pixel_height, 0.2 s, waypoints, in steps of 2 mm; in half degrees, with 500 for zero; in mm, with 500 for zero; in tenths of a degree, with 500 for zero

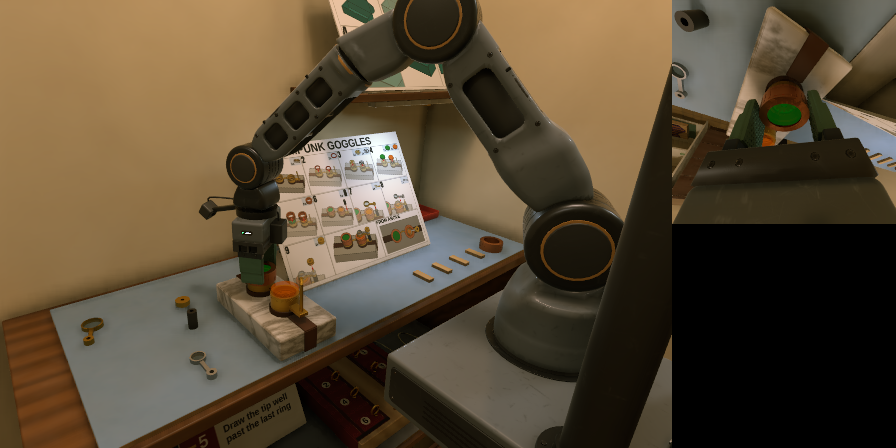R -125 348 671, 0 100 0, 19 0 98, 54. Base. Camera 1291, 1 36 93, 100 -3 0

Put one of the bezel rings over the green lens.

R258268471500499500515 B500500500
